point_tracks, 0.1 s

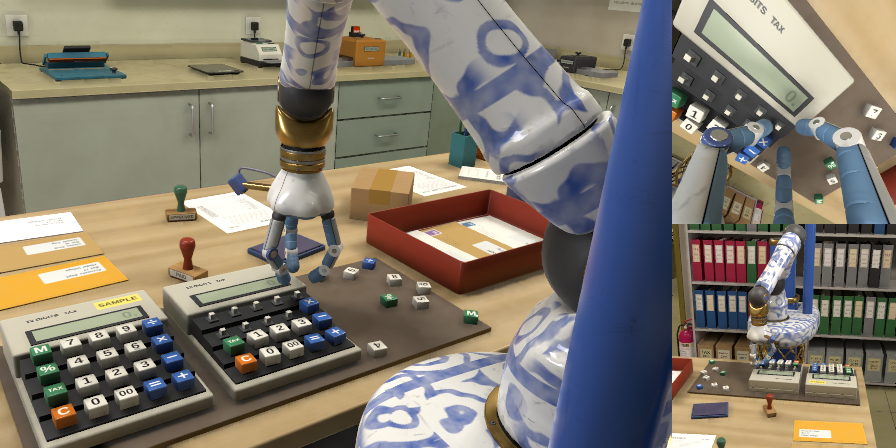R -54 65 925, -6 93 35, 69 -22 69, 31, tips 0 -24 146, 21 12 146, -21 12 146. Base. Camera 487, 6 -93 -36
0: (300.2, 187.6, 0.882)
1: (282.9, 274.2, 0.907)
2: (309.7, 264.5, 0.942)
3: (0.000, -0.024, 0.146)
4: (0.021, 0.012, 0.146)
5: (-0.021, 0.012, 0.146)
base: (0.000, 0.000, 0.000)

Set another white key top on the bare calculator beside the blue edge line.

0: (322.5, 176.7, 0.935)
1: (306.9, 259.3, 0.958)
2: (328.3, 249.2, 0.997)
